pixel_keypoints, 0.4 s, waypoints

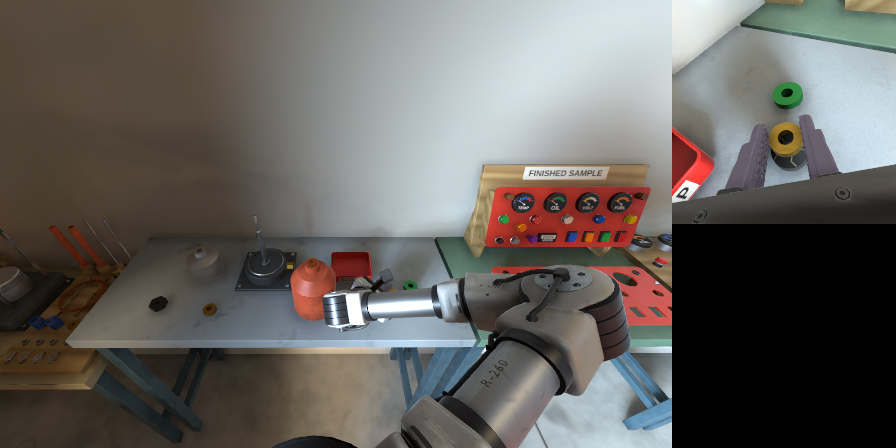R 155 183 712, 66 4 75, 65 47 -60, 30. Base. Camera 1472, 0 -78 -63

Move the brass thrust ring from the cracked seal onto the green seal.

R549594537566578528577592539 B500500500
